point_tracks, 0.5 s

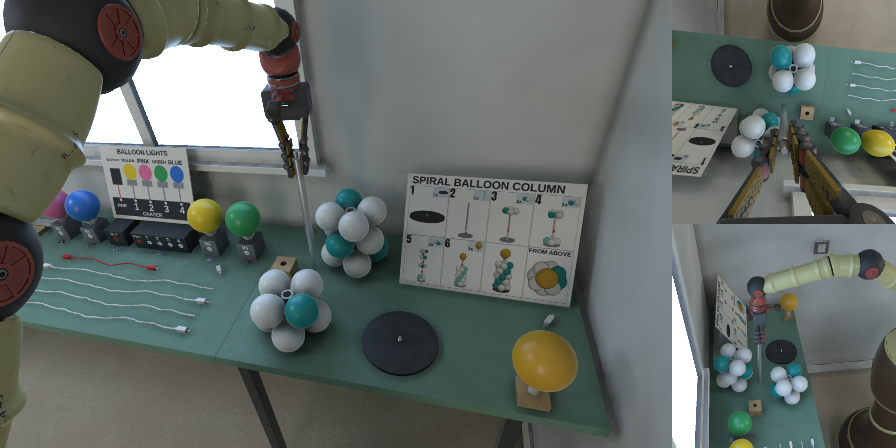R -85 -130 906, 9 79 61, -99 -1 15, 16. Camera 822, -10 -79 -60
0: (288.6, 113.7, 0.833)
1: (305.1, 164.6, 0.903)
2: (289.4, 164.9, 0.909)

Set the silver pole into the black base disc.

0: (336.8, 129.5, 0.762)
1: (347.2, 182.9, 0.835)
2: (337.7, 184.6, 0.833)
